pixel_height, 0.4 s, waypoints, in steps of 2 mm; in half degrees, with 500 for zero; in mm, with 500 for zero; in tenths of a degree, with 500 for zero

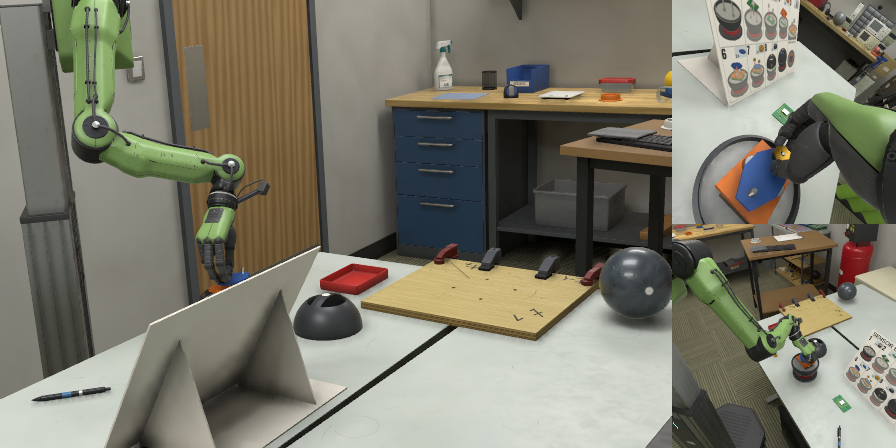R -261 562 1783, 5 100 -6, -31 -4 -95, 17, tips 16 30 124, 23 62 125, 6 63 125, -10 43 56. Base. Camera 1446, -1 25 97, 100 5 0

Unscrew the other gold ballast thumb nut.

R223273442504399509485t500514496i499495498m500495498r500500500 B500500500
